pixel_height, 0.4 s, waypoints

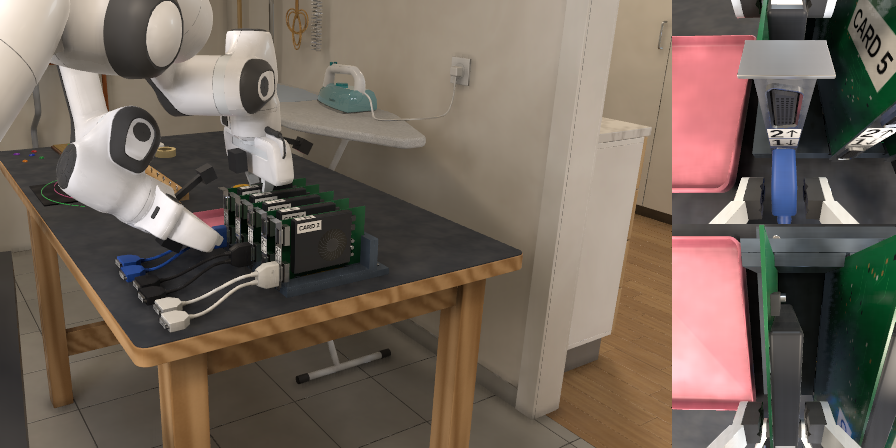R -128 361 1236, 6 100 6, 54 2 -84, 29. L -214 432 1182, 70 55 45, 53 1 -84, 27. Camera 475, 1 32 95, 100 -3 0

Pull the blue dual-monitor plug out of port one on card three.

R261188114500500500471 L208234043500500500473
